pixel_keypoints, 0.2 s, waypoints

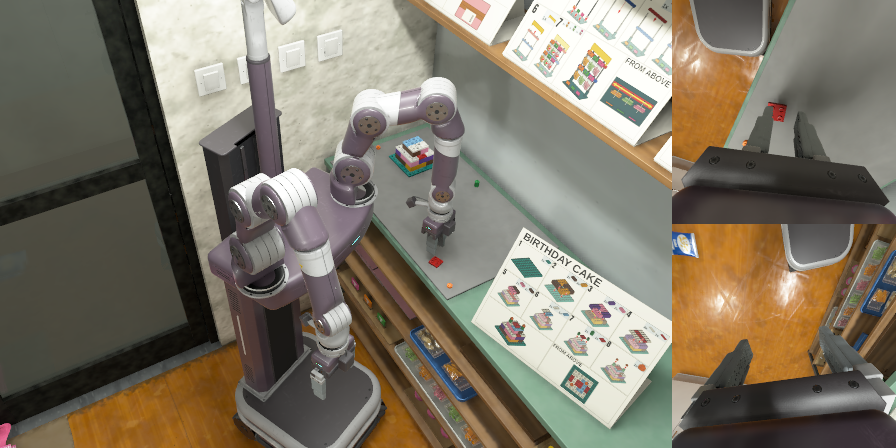R -5 348 1449, 2 71 70, 60 -57 56, 94. L 290 62 1847, 2 71 70, 67 -53 52, 31. Base. Camera 2231, -2 -71 -70

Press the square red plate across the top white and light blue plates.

R496680500482751500512699500 L603496494604532495594548494 B501500500
